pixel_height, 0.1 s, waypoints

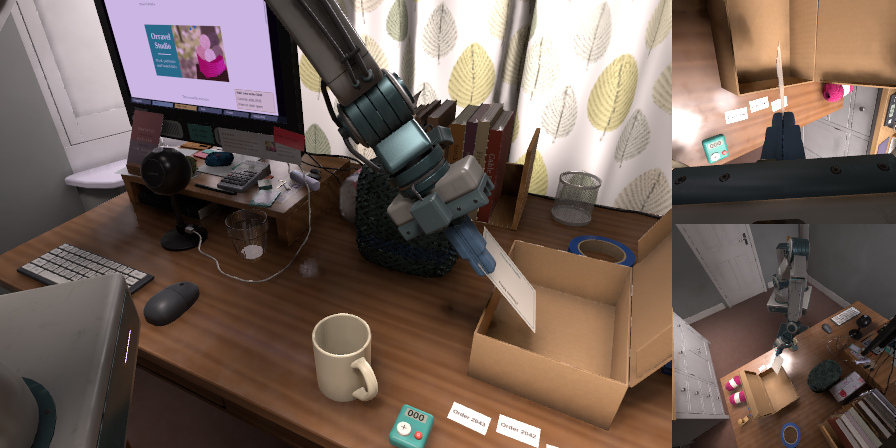R 163 318 425, 56 78 -27, 70 -62 -34, 0. Camera 524, -2 52 86, 100 4 0

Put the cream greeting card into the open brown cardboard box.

R506264203498496496501
